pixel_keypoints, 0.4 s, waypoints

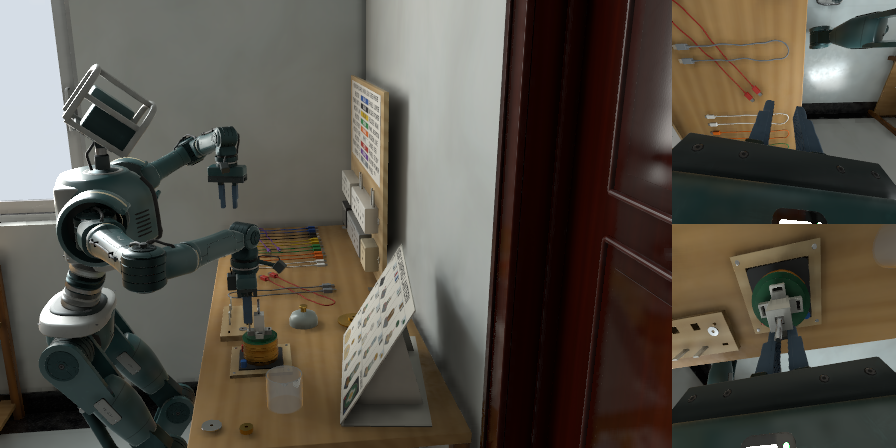R -216 227 1631, 1 96 29, 17 28 -94, 11. L -330 -61 2056, 1 96 29, -99 -3 14, 27. Base. Camera 805, -1 -96 -29

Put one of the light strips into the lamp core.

R409568500411632503412641497 L391412500 B500500500
